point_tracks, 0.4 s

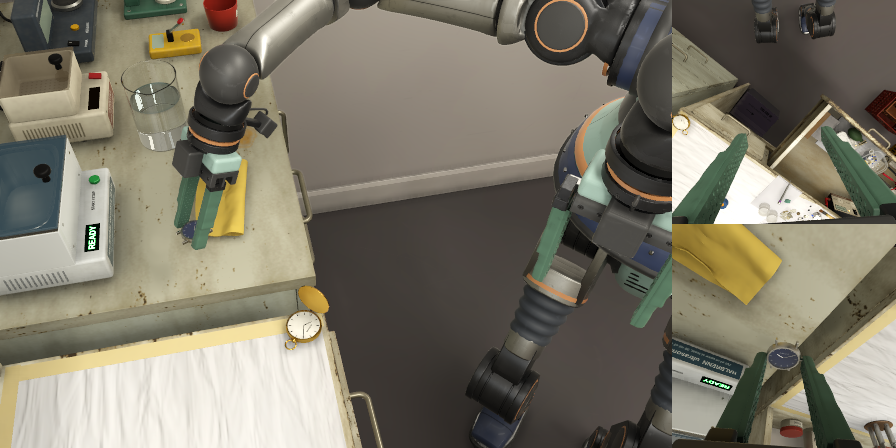R -194 7 871, -31 79 53, 61 60 -52, 37. L 229 58 583, 1 65 76, 84 41 -36, 80. Camera 751, -1 -65 -76
0: (208.6, 152.6, 0.807)
1: (179.5, 215.7, 0.886)
2: (200.6, 241.2, 0.856)
10: (636.2, 197.1, 0.492)
11: (646.7, 314.0, 0.565)
12: (537.4, 263.7, 0.601)

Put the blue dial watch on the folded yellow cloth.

0: (220.1, 107.6, 0.868)
1: (198.2, 177.2, 0.938)
2: (205.7, 185.5, 0.927)
10: (636.7, 197.5, 0.492)
11: (647.0, 314.5, 0.565)
12: (537.7, 264.2, 0.601)
